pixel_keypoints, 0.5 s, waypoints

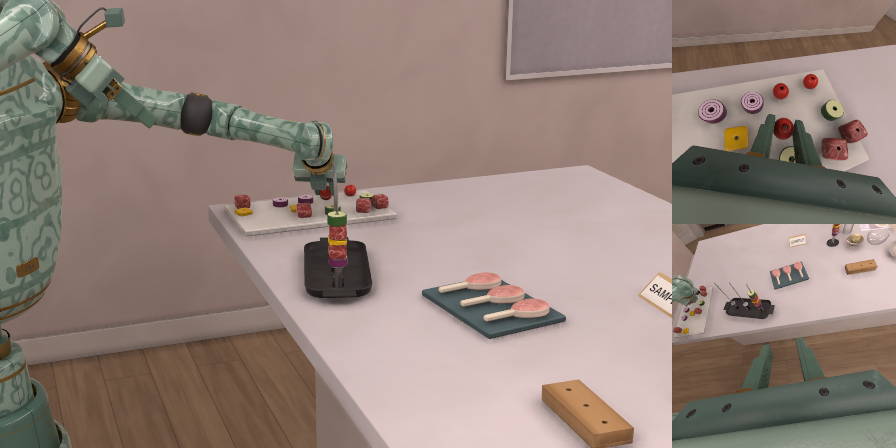R -289 -164 1589, 66 58 48, 38 28 -88, 34. L -23 -78 2372, 12 45 88, 99 4 -15, 26. Base. Camera 734, -1 -95 -32

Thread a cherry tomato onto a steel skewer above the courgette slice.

R247260499304332500313342500 L468366456495412453479409457 B500500500
